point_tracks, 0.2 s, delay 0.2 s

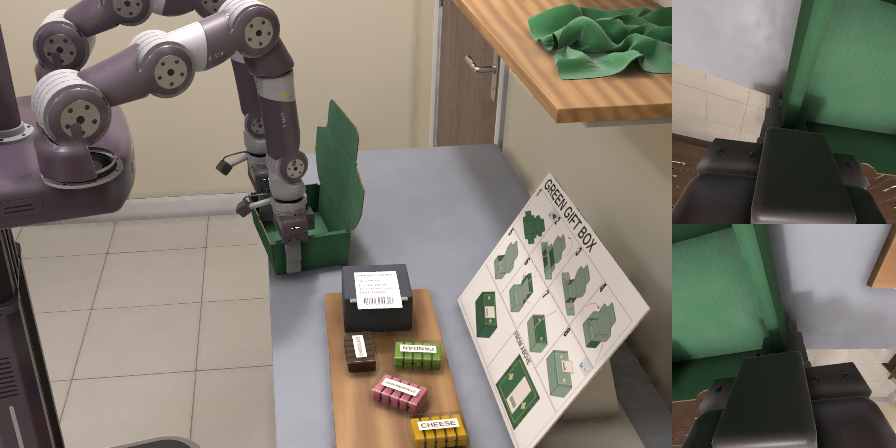R -87 79 1682, 2 87 49, 28 46 -84, 13. L -158 -24 1870, 1 87 49, 28 46 -84, 13. Base. Camera 1768, -2 -87 -49
0: (288.4, 209.5, 1.623)
1: (289.4, 258.1, 1.696)
2: (293.3, 266.5, 1.668)
10: (261.2, 163.3, 1.812)
11: (265.5, 215.8, 1.856)
12: (262.4, 209.0, 1.884)
base: (0.000, 0.000, 0.000)

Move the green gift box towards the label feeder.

0: (288.6, 209.2, 1.623)
1: (289.7, 258.3, 1.694)
2: (293.1, 265.8, 1.669)
10: (261.2, 163.3, 1.812)
11: (265.4, 215.4, 1.858)
12: (262.6, 209.4, 1.883)
base: (0.012, -0.087, 0.088)
